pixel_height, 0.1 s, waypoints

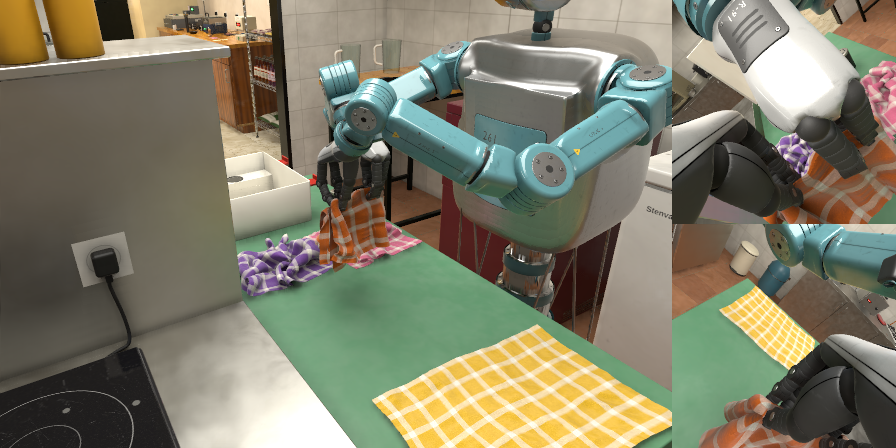R 60 381 926, 0 100 0, 44 0 -90, 0, tips 15 35 125, 23 50 125, 5 51 126. L -6 380 884, -1 100 0, 62 1 -78, 1, tips 12 -35 125, 20 -49 125, 4 -53 124. Base. Camera 601, -1 44 90, 100 3 0

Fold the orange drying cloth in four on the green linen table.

R371191219500500501499t503524491i497485493m500492496 L338199221500500500499t505475491i499515493m500505497 B501444499
